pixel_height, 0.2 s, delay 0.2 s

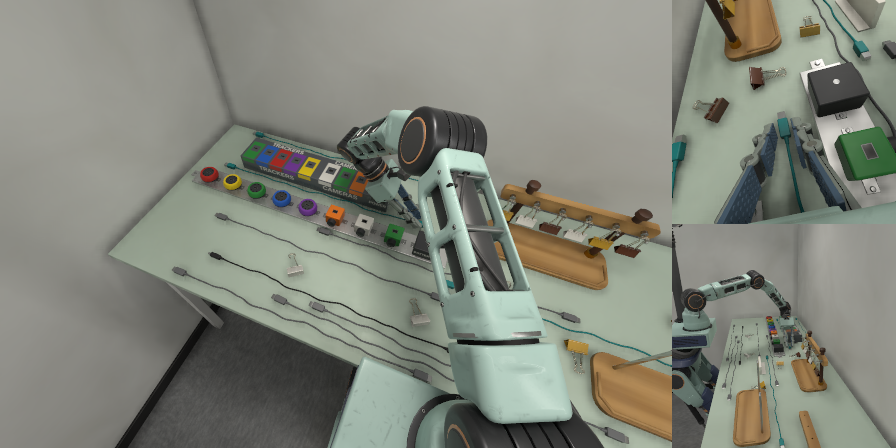R 228 696 516, 65 71 -26, -37 0 -93, 23. Base. Camera 725, 0 82 58, 100 0 0

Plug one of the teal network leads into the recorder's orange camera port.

R415218023
